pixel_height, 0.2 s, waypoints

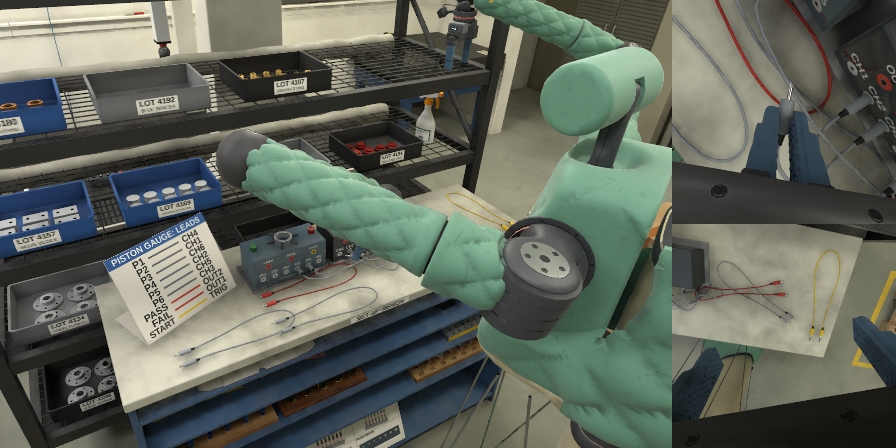R 392 404 1566, 0 100 0, 60 0 80, 110. L 86 863 1158, -33 94 8, 24 0 97, 10. Camera 957, 2 55 84, 100 -3 0

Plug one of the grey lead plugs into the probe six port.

R456061552500500500500 L334257083500568499490
